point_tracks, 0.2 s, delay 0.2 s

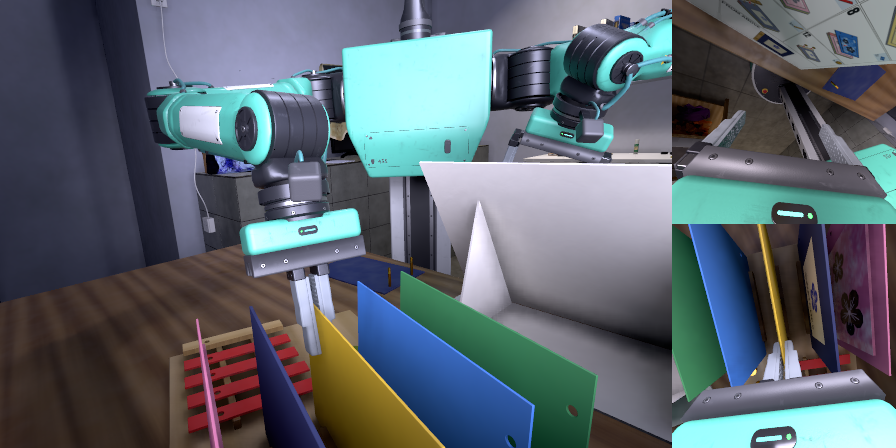R -16 113 364, 17 99 -1, -91 15 -38, 4. L 344 -62 628, -6 77 64, -86 -36 35, 110. Base. Camera 312, -7 -97 -23
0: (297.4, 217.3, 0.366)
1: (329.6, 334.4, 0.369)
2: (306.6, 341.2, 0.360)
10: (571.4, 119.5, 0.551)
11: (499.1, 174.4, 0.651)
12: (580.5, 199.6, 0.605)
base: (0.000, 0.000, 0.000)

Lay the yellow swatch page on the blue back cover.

0: (297.0, 211.3, 0.365)
1: (327.4, 329.5, 0.367)
2: (308.3, 334.9, 0.359)
